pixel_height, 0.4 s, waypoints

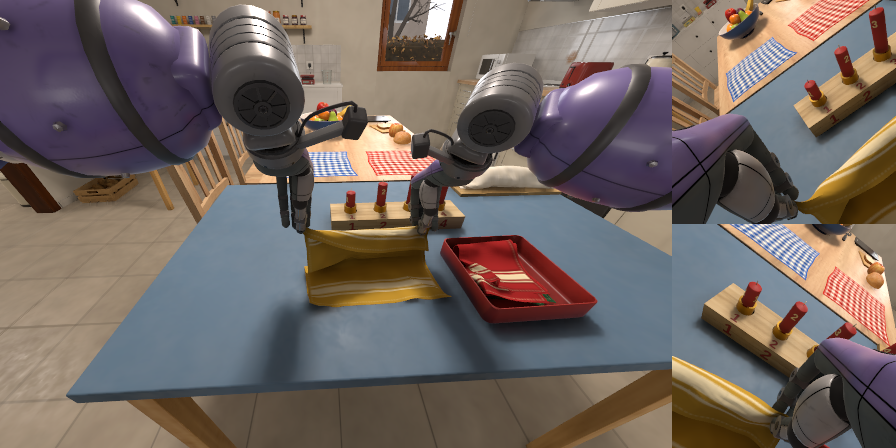R 158 251 350, 1 99 -15, -5 15 99, 0, tips 16 42 123, 21 56 125, 4 55 125, -13 51 122. L -54 211 312, 0 100 -8, 6 -8 -100, 0, tips 12 -37 125, 20 -49 125, 4 -46 124, -13 -47 122. Base. Camera 336, 0 57 82, 100 0 0

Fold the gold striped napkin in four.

R414220080515500501500t501510497i500492497m500497499r500500500 L302206127507500500500t504482494i500510496m500501500 B500500500
